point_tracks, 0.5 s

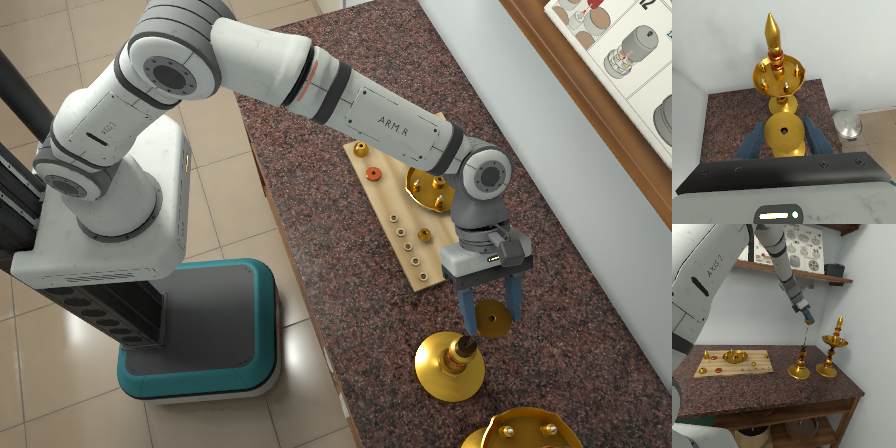R 221 133 731, 21 90 38, -96 27 -12, 56. Base. Camera 1060, -2 -45 -89
0: (483.1, 241.3, 0.686)
1: (515.8, 309.2, 0.735)
2: (466.7, 324.5, 0.726)
base: (0.000, 0.000, 0.000)

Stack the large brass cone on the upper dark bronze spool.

0: (466.9, 268.2, 0.775)
1: (493.8, 328.1, 0.824)
2: (456.5, 339.9, 0.816)
